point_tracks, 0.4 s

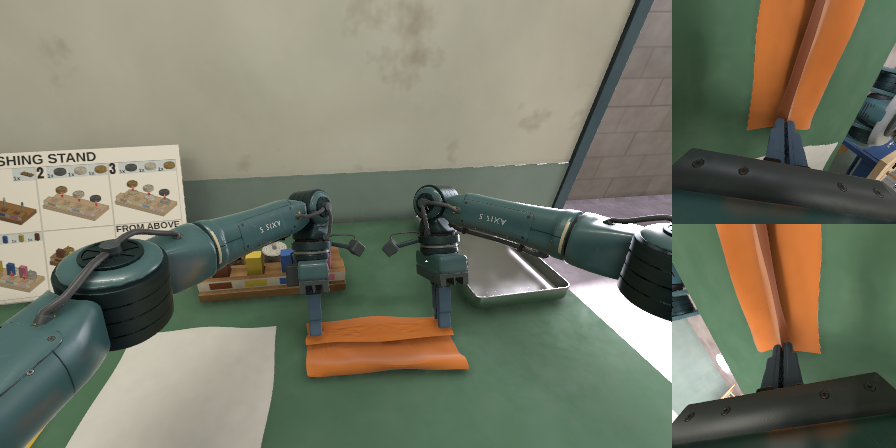R 189 170 547, 7 100 4, -9 -3 100, 3. L -36 180 535, 5 100 3, 11 2 -99, 3. Base. Head -6 31. Camera 465, 0 -85 -52
0: (437.8, 251.3, 0.542)
1: (444.2, 320.5, 0.536)
2: (438.7, 316.2, 0.558)
10: (311.0, 257.8, 0.532)
11: (314.9, 328.6, 0.524)
12: (314.4, 324.0, 0.547)
base: (0.000, 0.000, 0.000)
head: (-0.101, 0.549)

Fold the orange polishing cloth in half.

0: (436.3, 252.4, 0.548)
1: (442.5, 320.7, 0.541)
2: (437.7, 317.0, 0.562)
10: (311.2, 259.3, 0.538)
11: (315.0, 329.3, 0.530)
12: (314.5, 325.3, 0.550)
head: (-0.100, 0.551)
